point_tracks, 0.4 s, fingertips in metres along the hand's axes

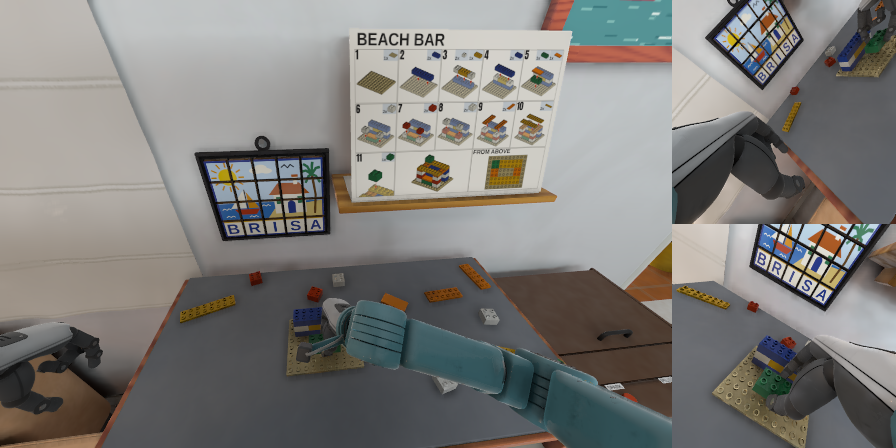R -23 236 498, -26 81 53, -10 -56 82, 15, tips 15 26 124, 15 66 125, 7 44 63. L -388 231 363, 0 83 56, -15 55 -82, 26, tips 15 -18 124, 15 -75 125, 6 -44 74. Base. Head -16 34. Camera 547, 0 -83 -56
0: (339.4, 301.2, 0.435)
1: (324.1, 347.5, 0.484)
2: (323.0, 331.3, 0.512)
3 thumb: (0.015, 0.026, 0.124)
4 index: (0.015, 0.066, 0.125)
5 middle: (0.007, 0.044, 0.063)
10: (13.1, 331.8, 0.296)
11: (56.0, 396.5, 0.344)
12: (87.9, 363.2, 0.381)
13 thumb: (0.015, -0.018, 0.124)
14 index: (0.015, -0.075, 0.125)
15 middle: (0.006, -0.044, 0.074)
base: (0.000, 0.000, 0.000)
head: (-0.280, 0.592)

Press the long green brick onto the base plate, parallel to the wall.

0: (338.2, 312.0, 0.449)
1: (323.3, 352.6, 0.503)
2: (322.6, 343.2, 0.520)
3 thumb: (0.017, 0.047, 0.118)
4 index: (0.018, 0.047, 0.119)
10: (12.9, 331.6, 0.295)
11: (55.9, 396.3, 0.344)
12: (87.7, 363.1, 0.381)
14 index: (0.015, -0.074, 0.125)
15 middle: (0.006, -0.044, 0.075)
head: (-0.278, 0.592)
